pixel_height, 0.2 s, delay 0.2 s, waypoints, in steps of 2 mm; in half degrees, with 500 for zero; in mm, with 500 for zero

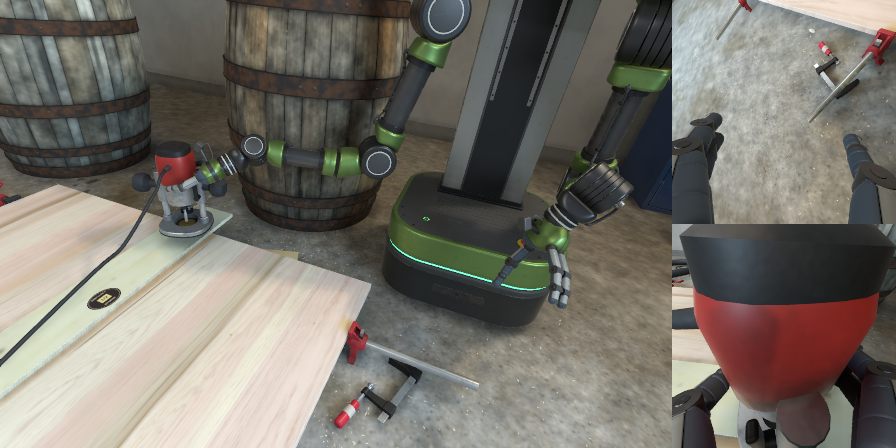R -407 485 963, -88 40 25, 22 -13 97, 80, tips 0 -51 145, 12 51 147, -12 43 147. L 423 468 556, -35 76 -54, -29 46 84, 126, tips 0 75 145, 12 -74 147, -12 -74 147. Camera 773, 4 53 85, 100 -8 0

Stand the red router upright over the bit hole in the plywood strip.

R182170146499504501485t500529497i500479499m500481497 L525288152501501499500
